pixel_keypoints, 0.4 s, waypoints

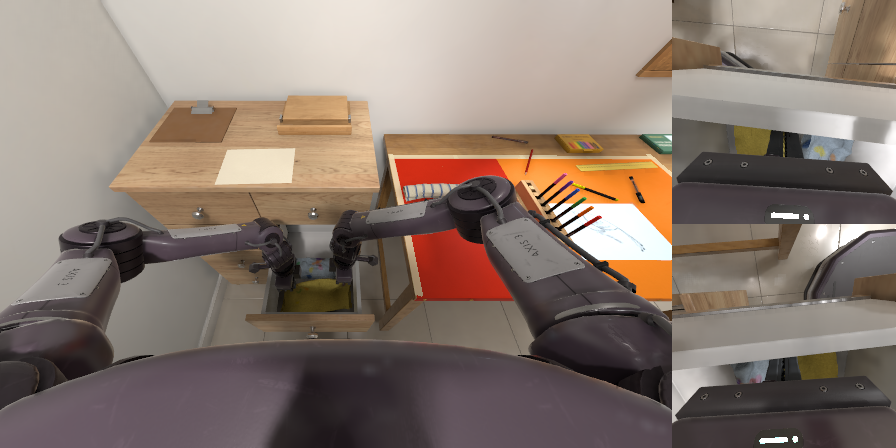R 19 189 785, -5 61 79, 0 79 -61, 2. L -152 211 784, 5 62 78, 0 -78 62, 2. Base. Head 0 56. Camera 1350, 0 -56 -83

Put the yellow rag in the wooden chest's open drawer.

R507554527504576518504581526 L449565515457582517456595509 B500500500 E499500
